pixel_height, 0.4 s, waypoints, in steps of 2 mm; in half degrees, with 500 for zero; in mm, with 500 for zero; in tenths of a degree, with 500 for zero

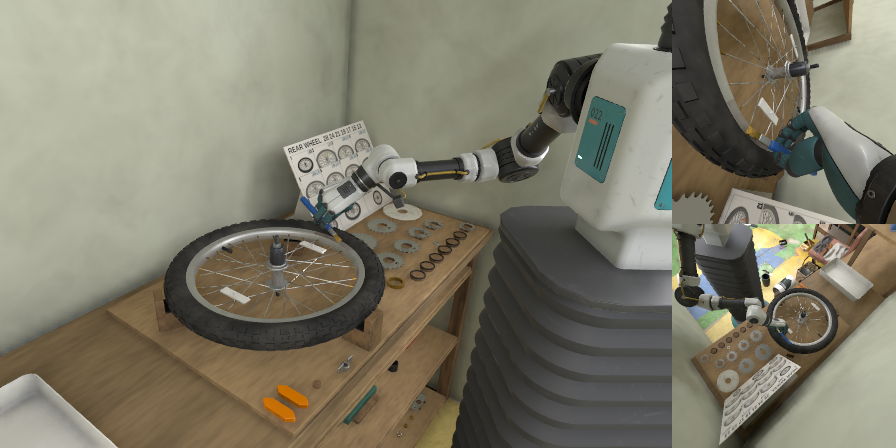R -4 557 1116, -39 82 41, -71 1 -70, 8, tips 15 35 124, 23 57 125, 7 59 125, -10 43 56, -22 42 51. Base. Camera 1477, 2 45 89, 100 -4 0

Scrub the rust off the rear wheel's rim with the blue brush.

R305216460500467501492t505526489i498484494m500489495r500500500l501499501 B500500500
